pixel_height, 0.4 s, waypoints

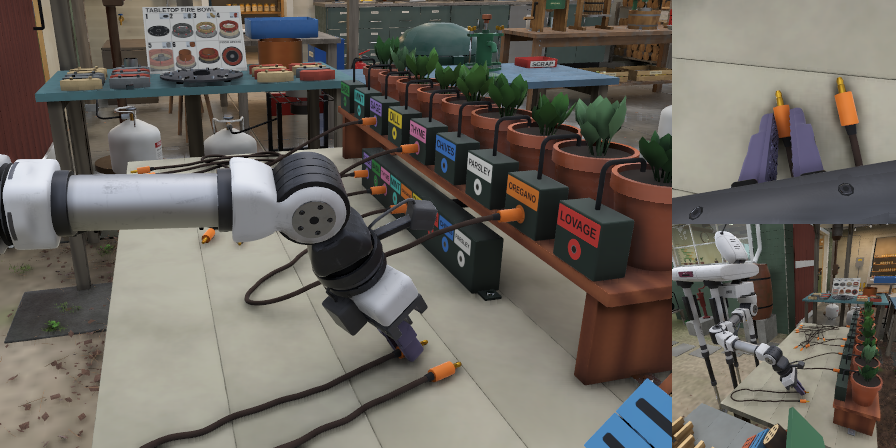R 74 373 608, 44 85 30, 56 0 -83, 12. Base. Camera 388, 0 36 93, 100 0 0

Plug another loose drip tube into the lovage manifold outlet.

R402323040500501500488
